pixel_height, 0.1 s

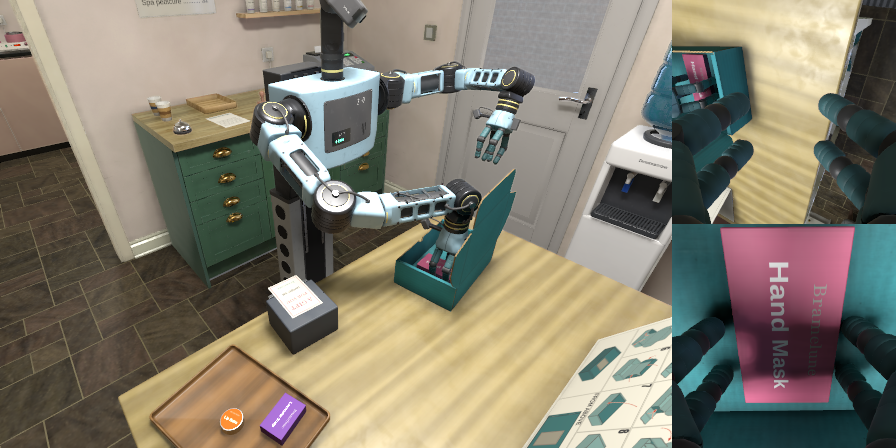R 289 645 754, 0 100 0, 65 0 76, 74, tips 19 -46 131, 19 45 131, -19 45 131, -19 -45 131. L 450 448 1039, -30 91 -30, 63 42 65, 43, tips 18 30 131, 19 -30 131, -19 -30 130, -19 30 131. Base. Camera 663, -1 55 83, 100 1 0

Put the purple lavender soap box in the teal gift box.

R447265031t500500500i500500500m500500500r500500500 L486156215500500500499t500500499i500500500m500501500r500500500 B500500500
